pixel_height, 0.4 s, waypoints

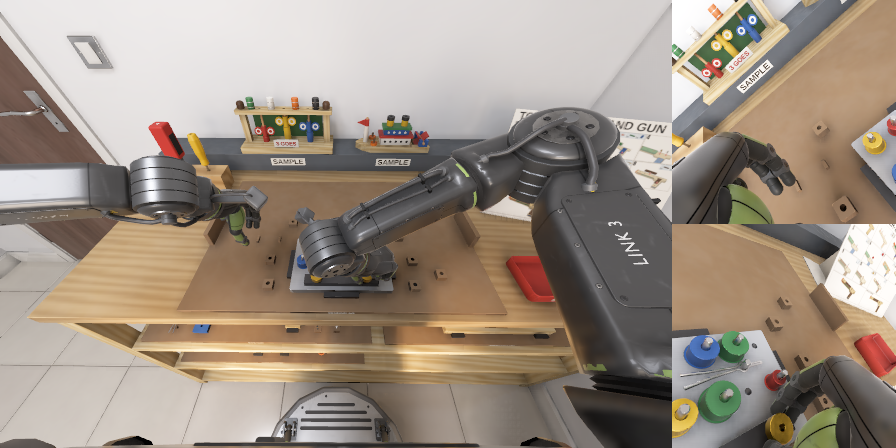R 68 439 265, 2 100 1, 81 -2 58, 20, tips 15 29 124, 23 65 125, 6 65 126, -10 43 56, -22 42 51. L -191 365 328, -1 100 0, -6 0 -100, 34, tips 16 -22 124, 24 -71 125, 6 -71 125, -10 -40 66, -21 -39 59. Base. Head 0 46. Camera 492, 0 72 69, 100 0 0

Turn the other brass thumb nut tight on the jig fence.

R365274053499496500498t500500500i500501500m500500500r500500500l500500500 L248231127500500500501t500500500i500500500m500500500l499500500 B500500500 E498500
